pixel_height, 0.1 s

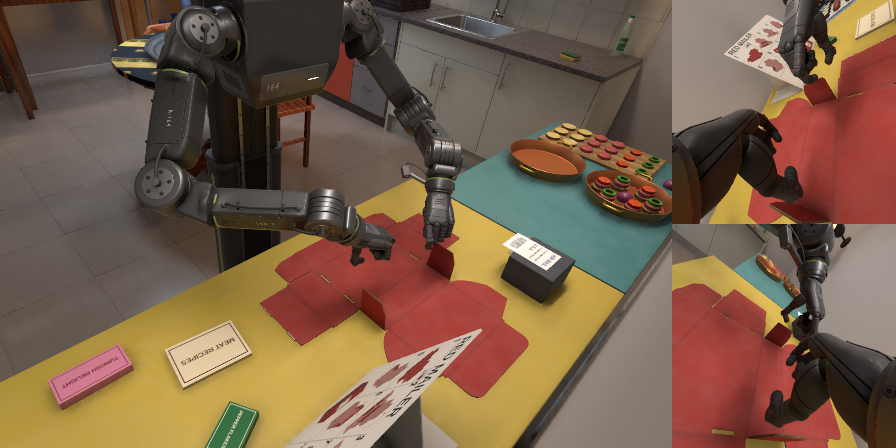R 127 608 681, 16 99 7, 90 -17 40, 24, tips 13 14 91, 14 64 91, 5 37 63, -8 34 56, -18 33 50. L 254 612 748, 0 99 -13, 11 13 98, 23, tips 13 -14 91, 13 -64 91, 5 -37 63, -8 -34 56, -18 -33 50. Base. Camera 718, 5 61 79, 100 -8 0

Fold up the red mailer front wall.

R355241109501532504499t500500500i500500500m500500499r500499499l500500500 L401249087511530498499t500500500i500501500m500500499r500499500l500500500 B500500500
